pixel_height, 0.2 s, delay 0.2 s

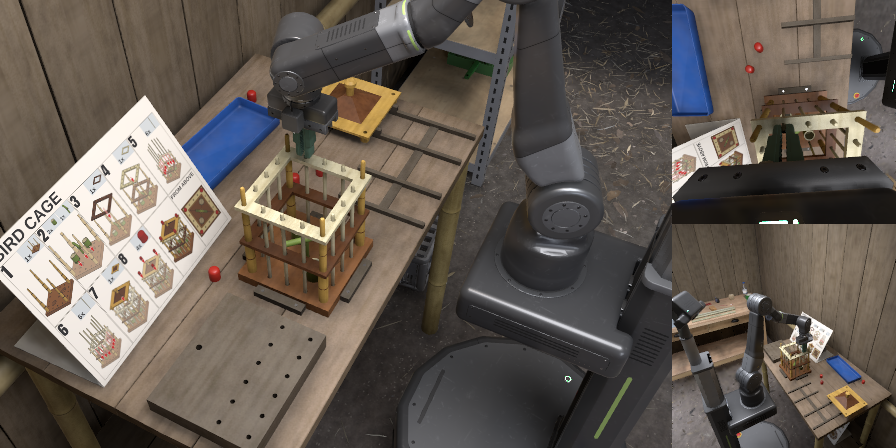R -51 896 979, 2 100 2, 89 -1 -46, 6. Base. Camera 1081, 0 75 67, 100 0 0

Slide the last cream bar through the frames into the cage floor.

R304151176500500500494 B500500500
